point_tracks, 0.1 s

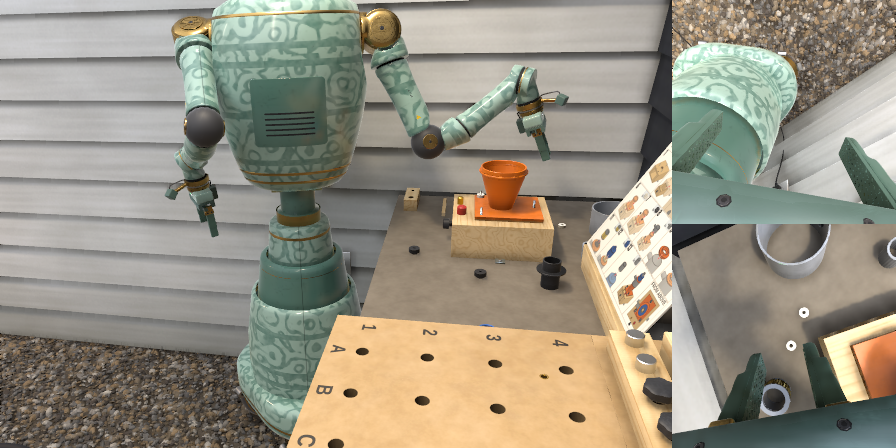R 571 -192 1619, 39 88 26, -33 40 -85, 36. L -372 3 1737, 14 88 45, -45 -35 82, 110. Base. Camera 1395, -4 -92 -39
0: (531.1, 111.6, 1.587)
1: (544.9, 149.6, 1.643)
2: (544.2, 155.8, 1.595)
10: (197.8, 186.6, 1.683)
11: (201.8, 216.5, 1.790)
12: (213.7, 232.1, 1.683)
base: (0.000, 0.000, 0.000)

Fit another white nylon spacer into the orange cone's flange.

0: (531.0, 111.6, 1.587)
1: (544.8, 149.6, 1.643)
2: (544.2, 155.8, 1.595)
10: (197.7, 186.6, 1.683)
11: (201.8, 216.5, 1.791)
12: (213.7, 232.1, 1.683)
base: (0.003, -0.002, 0.025)
